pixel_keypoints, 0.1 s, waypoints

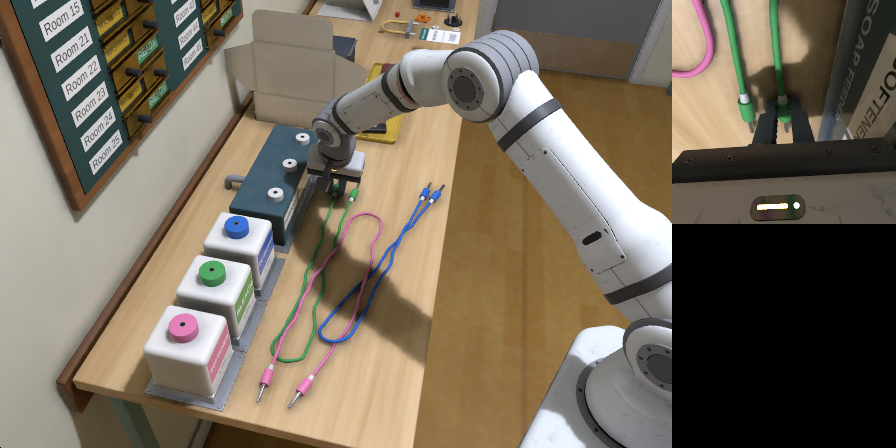R 0 -76 1246, 0 49 87, -98 -19 11, 14. Camera 825, 1 -72 -69

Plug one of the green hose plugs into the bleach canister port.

R499389491504440492495437491
